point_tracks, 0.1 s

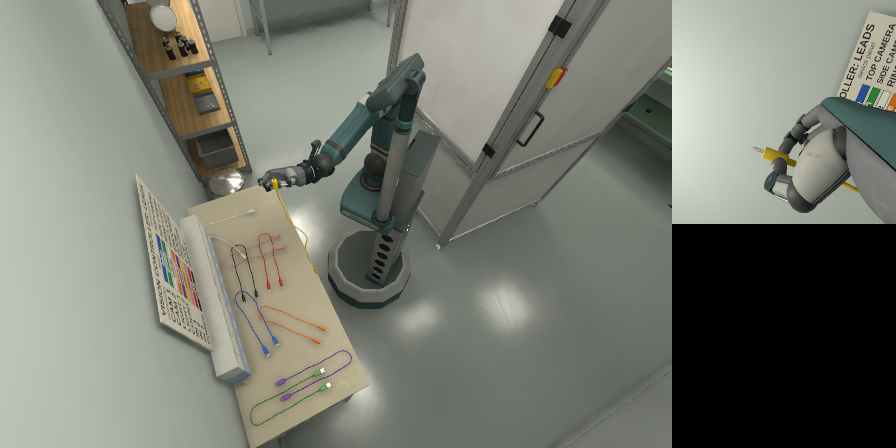R -158 -94 787, -1 48 -88, -100 5 4, 2, tips 19 34 107, 19 56 108, 7 45 62. Base. Camera 1283, 1 -54 -84
0: (281.0, 171.0, 0.893)
1: (277.4, 186.2, 0.787)
2: (268.9, 186.6, 0.788)
3: (0.019, 0.034, 0.107)
4: (0.019, 0.056, 0.108)
5: (0.007, 0.045, 0.062)
base: (0.000, 0.000, 0.000)

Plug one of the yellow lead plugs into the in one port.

0: (282.1, 178.9, 0.877)
1: (280.1, 196.5, 0.773)
2: (272.2, 197.4, 0.774)
3: (0.019, 0.041, 0.103)
4: (0.020, 0.048, 0.103)
5: (0.007, 0.045, 0.063)
